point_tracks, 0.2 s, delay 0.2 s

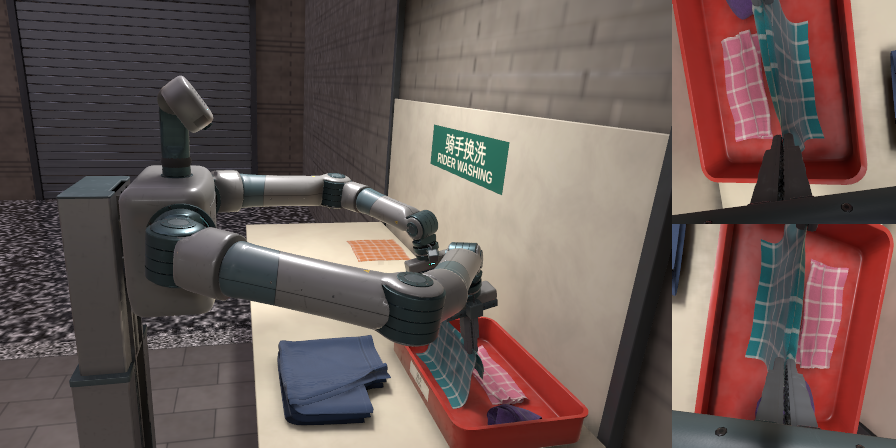R 332 303 1159, 19 88 44, 95 -27 13, 3. L 293 247 1338, 23 95 22, -96 27 -13, 3. Base. Camera 775, 4 -96 -29
0: (466.9, 307.0, 1.106)
1: (465.7, 347.2, 1.158)
2: (474.2, 344.4, 1.161)
10: (430.1, 271.0, 1.311)
11: (434.5, 311.2, 1.337)
12: (441.8, 308.9, 1.339)
base: (0.000, 0.000, 0.000)

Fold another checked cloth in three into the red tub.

0: (478.1, 314.4, 1.119)
1: (476.9, 353.8, 1.170)
2: (484.8, 351.1, 1.173)
10: (440.0, 277.7, 1.325)
11: (444.0, 317.3, 1.350)
12: (451.7, 314.9, 1.353)
